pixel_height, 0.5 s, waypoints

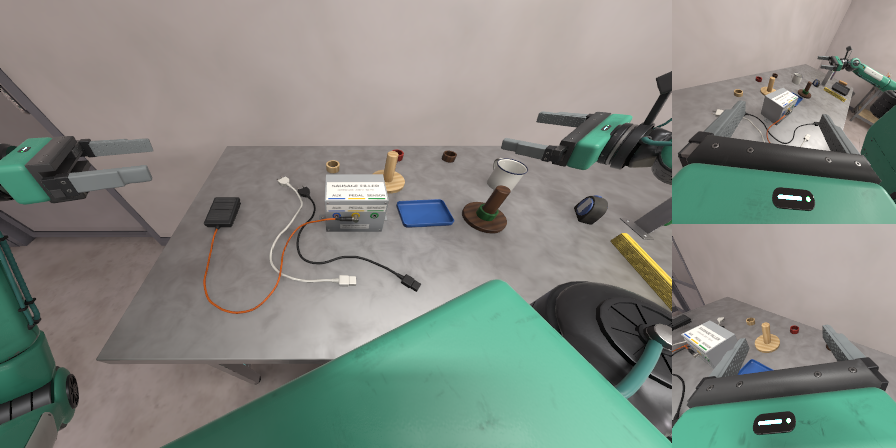R 391 217 444, -53 22 82, 80 -19 57, 110. L -296 189 300, 85 18 50, 52 -13 -84, 110. Camera 498, 0 75 66, 100 0 0

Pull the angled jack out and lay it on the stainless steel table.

R544103333500500500500 L115124361500500500500
